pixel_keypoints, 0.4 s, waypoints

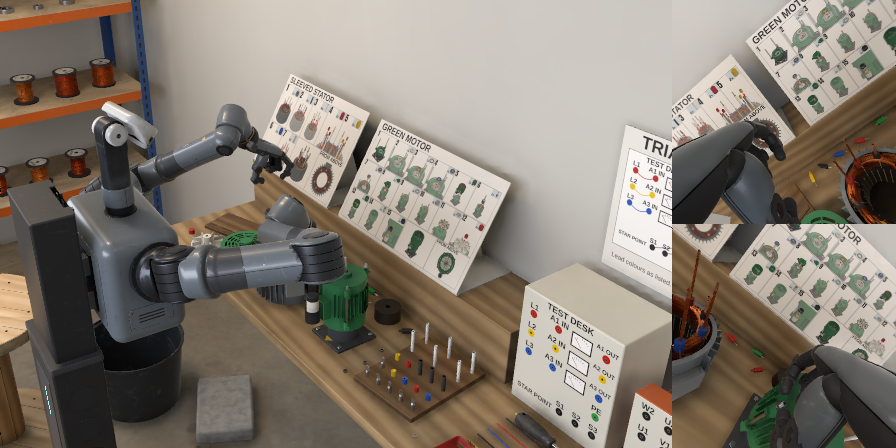R -36 111 2105, 0 88 47, 83 -26 50, 7, tips 17 30 107, 25 62 109, 6 44 74, -13 40 66. L -176 -118 2303, -1 88 48, -79 29 -54, 28, tips 17 -16 108, 27 -78 109, 6 -44 75, -13 -40 66. Base. Camera 1292, 0 -88 -48

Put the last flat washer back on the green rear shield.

R485492496481556497488553495t500501500i500500500m500500500r500500501 L434373500427438499443430501t500500500i500500500m500500500r500500500
